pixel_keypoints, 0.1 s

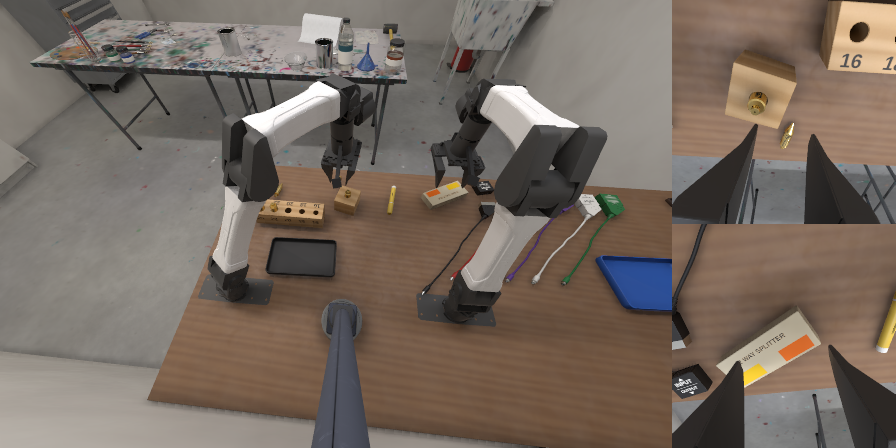R 345 -119 674, 1 51 86, -100 -1 2, 75. L 7 -130 673, 2 41 91, -97 -21 12, 45. Camera 1431, 0 -53 -85

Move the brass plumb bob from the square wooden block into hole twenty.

R633394500 L509393510499431510519438507
